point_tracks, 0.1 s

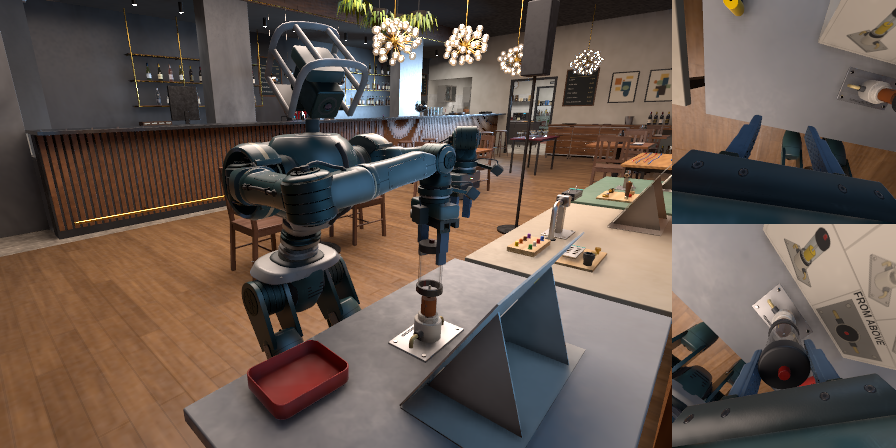R 211 67 824, 3 96 28, 36 25 -90, 55. L 342 -23 1033, 2 96 29, -71 21 -67, 60. Base. Camera 512, -2 -96 -29
0: (433.3, 200.1, 0.790)
1: (421.1, 248.1, 0.857)
2: (441.2, 259.1, 0.790)
10: (462.4, 171.3, 0.999)
11: (451.6, 217.7, 1.006)
12: (465.9, 211.9, 1.060)
base: (0.000, 0.000, 0.000)

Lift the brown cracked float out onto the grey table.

0: (432.9, 181.0, 0.774)
1: (421.8, 231.9, 0.837)
2: (439.4, 240.6, 0.778)
10: (461.9, 171.9, 0.996)
11: (451.1, 218.4, 1.003)
12: (465.4, 212.5, 1.057)
